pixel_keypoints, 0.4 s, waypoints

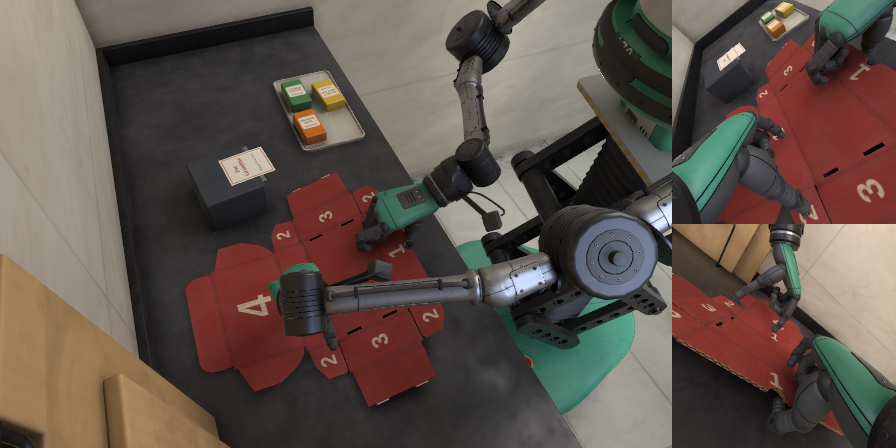R 74 47 871, -32 67 67, -89 3 -46, 28, tips 16 17 106, 16 76 107, 6 44 75, -10 40 66, -21 39 60. L -26 137 790, 17 63 75, 34 68 -65, 65, tips 15 12 123, 17 -92 127, 6 -43 74, -10 -40 66, -21 -39 60. Base. Camera 743, 0 -61 -79

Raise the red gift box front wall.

R570468501555538502529540499t500500499i500500500m500500500r500500500l500500500 L510559484533663482511593488t500500500i498487497m500500500r500500500l500500501 B500500500
